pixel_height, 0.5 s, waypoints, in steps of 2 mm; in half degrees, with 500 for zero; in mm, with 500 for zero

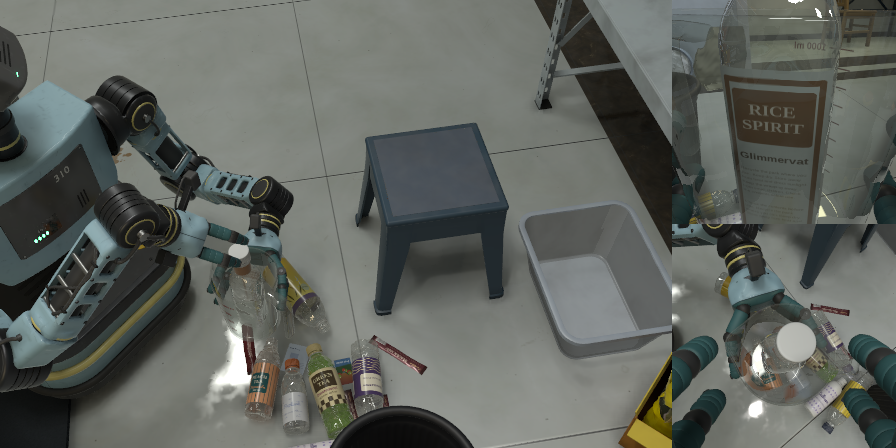R -231 947 725, 36 84 42, 87 -14 -47, 75, tips 19 -46 131, 19 45 132, -19 46 131, -19 -45 131. L -201 1135 746, -14 9 -99, -99 0 14, 112, tips 18 66 129, 19 -65 131, -19 -59 132, -19 60 132. Camera 1477, -3 78 63, 100 4 0

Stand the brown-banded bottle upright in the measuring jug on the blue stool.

R212242268500500500501t500500500i500500500m500500500r500500500 L289274172500474500488t499478505i501556500m501561493r501441496
